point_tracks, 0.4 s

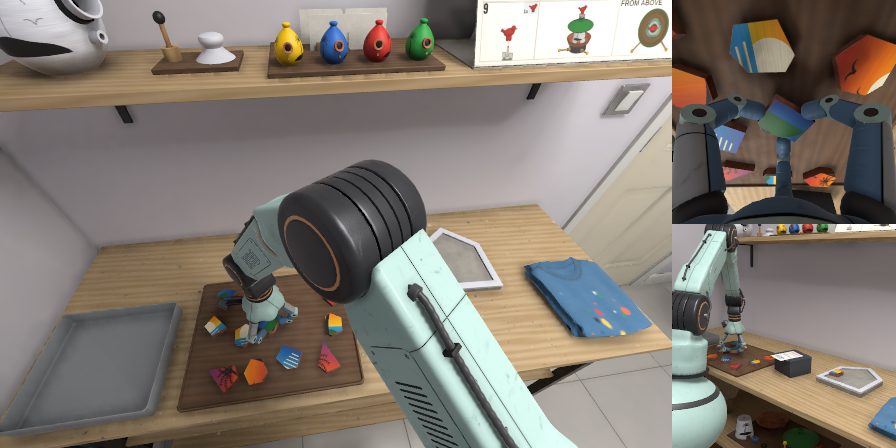R -167 253 719, 0 71 71, 41 -64 65, 43, tips 0 -30 133, 26 14 132, -25 14 133. Base. Head -8 45. Camera 717, 0 -71 -71
0: (260.9, 297.6, 0.634)
1: (262.4, 333.3, 0.699)
2: (276.2, 311.6, 0.740)
3: (0.000, -0.030, 0.133)
4: (0.026, 0.014, 0.132)
5: (-0.025, 0.014, 0.133)
base: (0.000, 0.000, 0.000)
head: (-0.139, 0.786)

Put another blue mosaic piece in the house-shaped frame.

0: (276.3, 276.0, 0.596)
1: (279.6, 313.5, 0.664)
2: (286.9, 295.6, 0.698)
3: (0.000, -0.028, 0.132)
4: (0.022, 0.013, 0.131)
5: (-0.021, 0.012, 0.131)
